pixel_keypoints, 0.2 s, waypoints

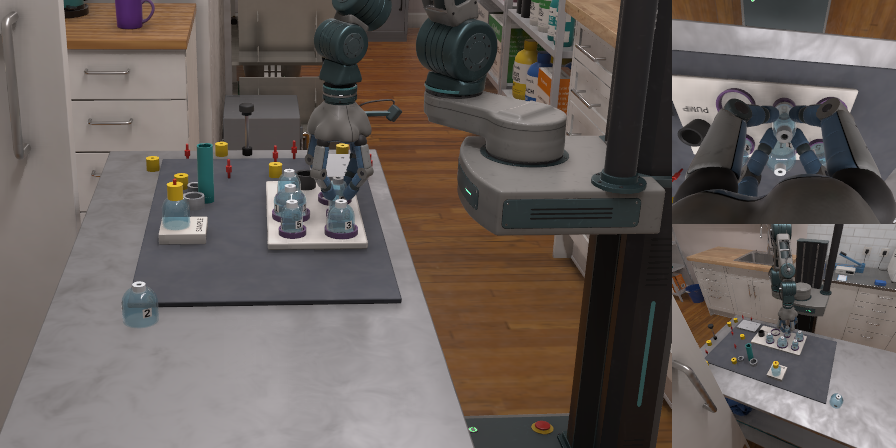R 4 -65 1918, -2 93 38, -60 29 -75, 26, tips 0 -22 157, 23 0 157, 0 23 157, -22 0 157. Camera 743, 2 -93 -38

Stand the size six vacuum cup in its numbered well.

R502355502506448499495455505t500510496i485500493m500485493r515500493
